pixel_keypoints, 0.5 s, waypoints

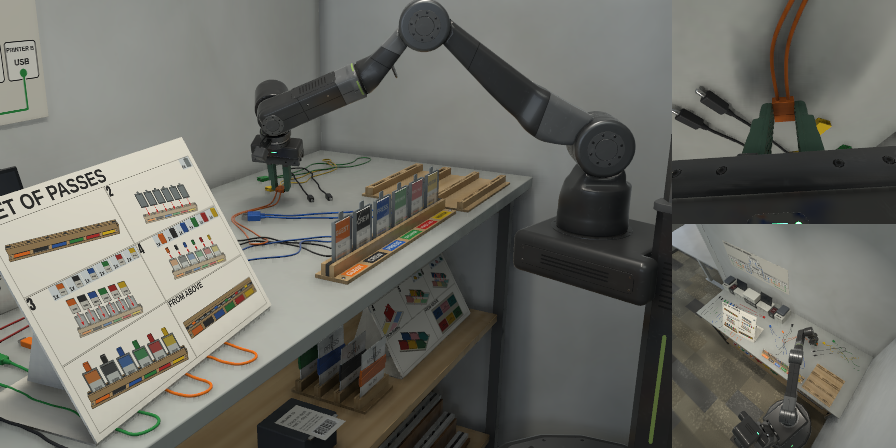R -129 -92 1849, 4 77 63, -97 -11 20, 20. Base. Camera 1413, 0 -95 -31

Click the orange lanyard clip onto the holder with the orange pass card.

R433344441435407452428400452 B500500500
